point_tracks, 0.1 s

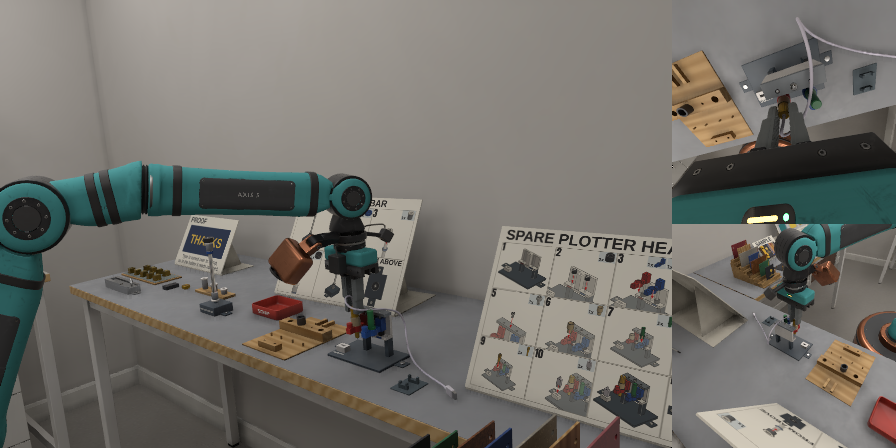R 36 165 1193, 8 98 18, 63 9 -77, 15. Camera 491, -8 -98 -18
0: (348.8, 247.0, 1.171)
1: (347.5, 303.5, 1.206)
2: (358.9, 306.9, 1.179)

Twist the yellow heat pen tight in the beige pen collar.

0: (349.1, 247.7, 1.171)
1: (345.3, 303.6, 1.212)
2: (361.7, 308.5, 1.174)
